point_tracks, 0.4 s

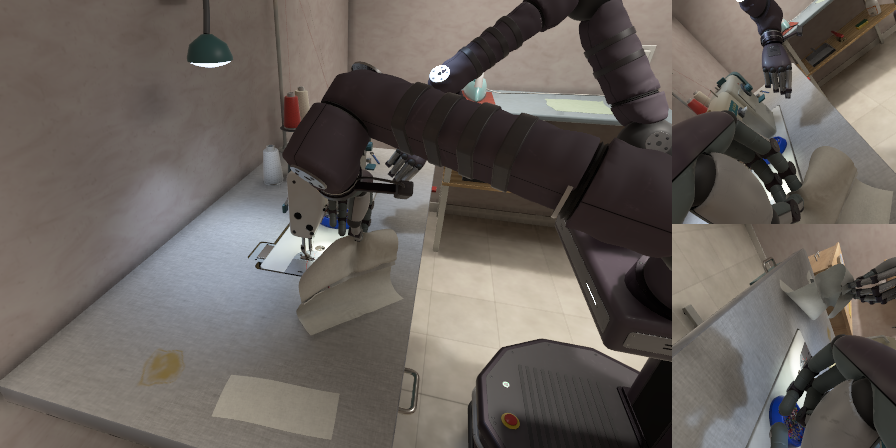R 151 -95 984, -48 68 55, -27 49 -83, 0, tips 17 31 121, 17 55 123, 7 35 79, -9 32 70, -22 32 62. L 36 16 645, 4 75 66, -23 65 -73, 0, tips 17 -40 138, 23 -52 142, 5 -46 139, -12 -43 136, -28 -45 121. Camera 1261, 0 -86 -51
0: (422.3, 149.5, 0.917)
1: (394.3, 184.4, 0.992)
2: (393.2, 187.5, 0.976)
3: (0.017, 0.031, 0.121)
4: (0.017, 0.055, 0.123)
5: (0.007, 0.035, 0.079)
6: (-0.009, 0.032, 0.070)
7: (-0.022, 0.032, 0.062)
10: (356.3, 173.3, 0.566)
11: (355.4, 236.7, 0.638)
12: (357.7, 228.9, 0.653)
13: (0.017, -0.040, 0.138)
14: (0.023, -0.052, 0.142)
15: (0.005, -0.046, 0.139)
16: (-0.012, -0.043, 0.136)
17: (-0.028, -0.045, 0.121)

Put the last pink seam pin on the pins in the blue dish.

4: (0.017, 0.054, 0.123)
5: (0.006, 0.035, 0.080)
10: (366.4, 186.0, 0.627)
11: (364.3, 243.9, 0.696)
12: (366.2, 236.8, 0.711)
13: (0.019, -0.065, 0.127)
14: (0.018, -0.032, 0.132)
15: (0.004, -0.041, 0.137)
